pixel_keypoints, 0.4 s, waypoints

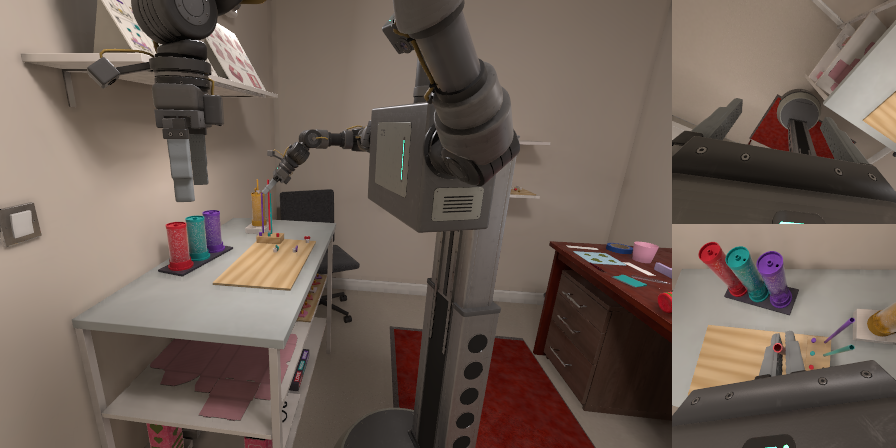R -295 -138 1408, -67 74 8, -19 -28 94, 7. L -194 -55 458, -2 96 29, -22 -28 93, 110. Base. Camera 1380, 2 -96 -28

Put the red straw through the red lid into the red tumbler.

R424399420403435419403435411 L350296501366426501350451501 B500500500
